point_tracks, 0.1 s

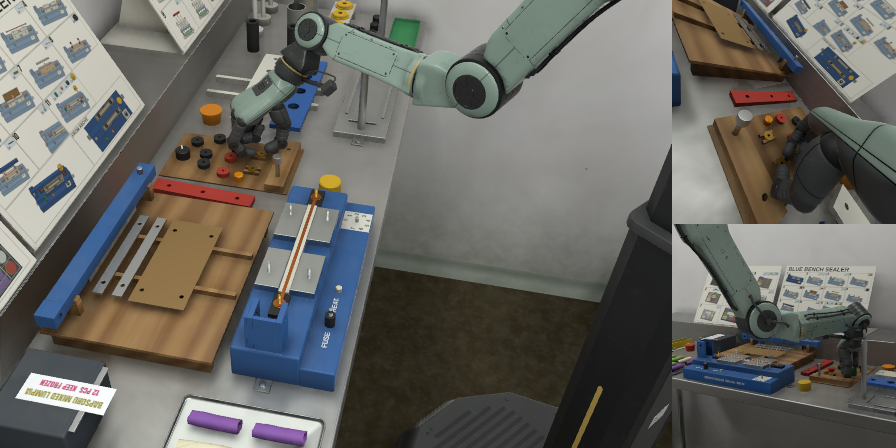R -150 -138 1457, -4 76 65, -94 20 -29, 6, tips 22 38 129, 24 74 131, 8 53 89, -13 48 80. Base. Camera 855, 4 -76 -65
0: (256.8, 100.2, 1.379)
1: (265.0, 151.9, 1.461)
2: (252.3, 154.2, 1.454)
3: (0.022, 0.038, 0.129)
4: (0.024, 0.074, 0.131)
5: (0.008, 0.053, 0.089)
6: (-0.013, 0.048, 0.080)
base: (0.000, 0.000, 0.000)

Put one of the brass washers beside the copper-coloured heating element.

0: (257.2, 101.0, 1.381)
1: (264.2, 152.9, 1.462)
2: (253.3, 154.7, 1.455)
3: (0.022, 0.039, 0.129)
4: (0.024, 0.069, 0.131)
